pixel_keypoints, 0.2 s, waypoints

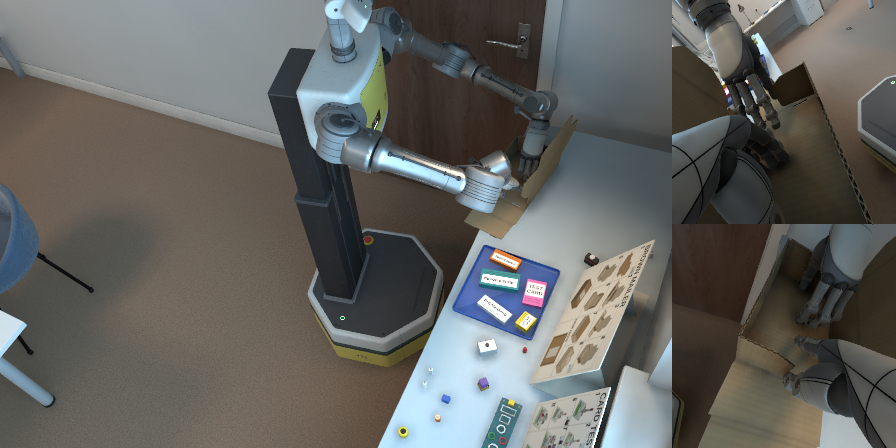R 532 -67 2181, -12 75 65, 78 -33 53, 57, tips 26 88 116, 37 155 104, 6 167 109, -23 160 101. L 661 -198 2280, 16 60 79, 37 -77 51, 75, tips 11 -5 134, 25 -97 135, 7 -96 135, -11 -97 131. Base. Camera 2587, -15 -59 -79

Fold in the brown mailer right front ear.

R659429498640478498657466500t500500500i501503495m500503495r496502497 L691382506691404504685429507t500498500i500502501m500501501r500500500 B500500500
